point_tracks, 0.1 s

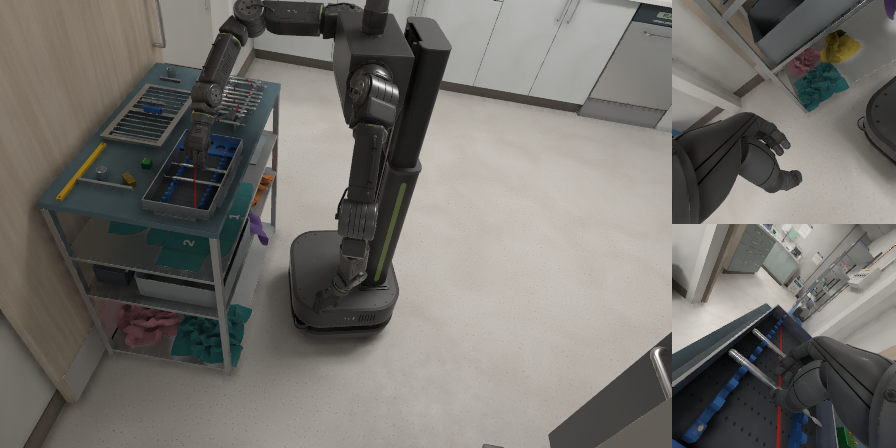R -399 -180 1396, -13 77 62, -11 61 -78, 17, tips 13 25 105, 20 54 105, 5 54 105, -8 34 55, -18 33 49. L -24 268 1516, 14 66 74, 98 -19 -2, 30, tips 13 -18 105, 18 -61 105, 3 -60 105, -10 -61 102, -23 -62 92. Base. Camera 1807, 11 -69 -72
0: (199.5, 126.9, 1.321)
1: (203.5, 159.8, 1.410)
2: (199.3, 166.1, 1.382)
3: (0.013, 0.025, 0.105)
4: (0.020, 0.054, 0.105)
5: (0.005, 0.054, 0.105)
6: (-0.008, 0.034, 0.055)
7: (-0.018, 0.033, 0.049)
10: (321.6, 284.7, 1.428)
11: (335.1, 304.1, 1.516)
12: (320.0, 307.0, 1.517)
13: (0.013, -0.018, 0.105)
14: (0.018, -0.061, 0.105)
15: (0.003, -0.060, 0.105)
16: (-0.010, -0.061, 0.102)
17: (-0.023, -0.062, 0.092)
base: (0.000, 0.000, 0.000)

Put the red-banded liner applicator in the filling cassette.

0: (200.2, 111.5, 1.303)
1: (203.7, 146.5, 1.389)
2: (199.8, 152.0, 1.362)
3: (0.013, 0.027, 0.105)
4: (0.020, 0.051, 0.105)
5: (0.005, 0.052, 0.105)
10: (321.6, 284.7, 1.428)
11: (335.1, 304.1, 1.516)
12: (320.1, 307.0, 1.517)
13: (0.013, -0.018, 0.104)
14: (0.018, -0.060, 0.105)
